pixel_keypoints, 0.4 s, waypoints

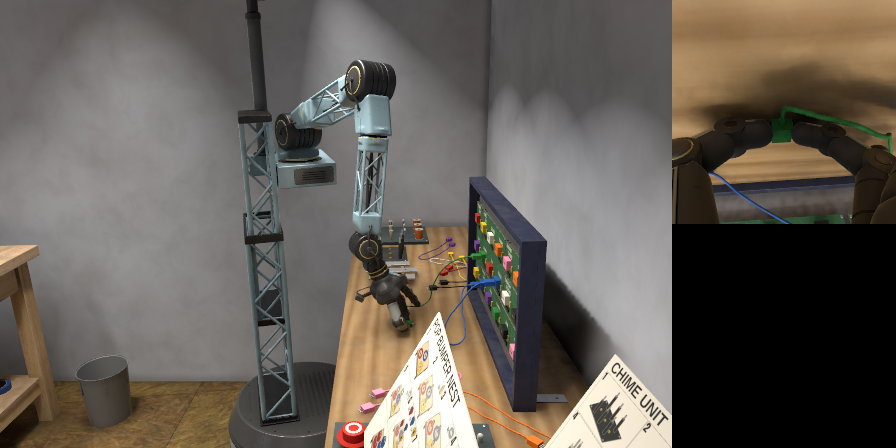R 213 299 1616, 47 85 25, 15 -35 92, 16, tips 0 -22 157, 30 119 161, 0 17 160, -30 105 171. Base. Camera 753, -5 -96 -28

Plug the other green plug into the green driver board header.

R552594499569645502570641494t500515492i500493505m500477486r500496502 B500500500
